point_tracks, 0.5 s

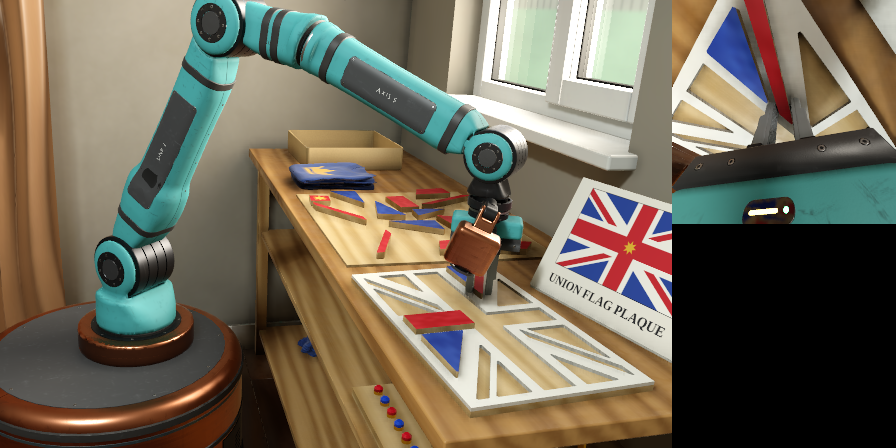R 239 102 1137, -6 95 30, 97 12 -20, 21. Camera 1202, 5 -95 -30
0: (486.8, 215.6, 1.101)
1: (465.8, 282.8, 1.141)
2: (490.5, 286.1, 1.133)

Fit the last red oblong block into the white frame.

0: (487.2, 202.1, 1.099)
1: (466.3, 269.8, 1.139)
2: (491.0, 273.0, 1.131)
